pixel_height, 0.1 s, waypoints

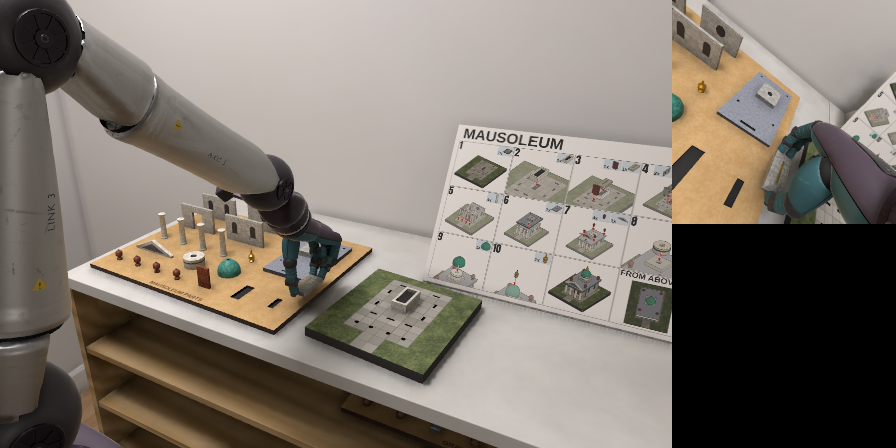R -48 438 781, 0 100 0, 52 0 85, 53, tips 15 12 124, 24 79 125, 7 79 125, -10 42 57, -21 41 52. Base. Camera 486, 0 40 92, 100 0 0

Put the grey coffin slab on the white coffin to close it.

R360275064500498500486t500512499i499494499m500495499r501499500l500501499 B500500500
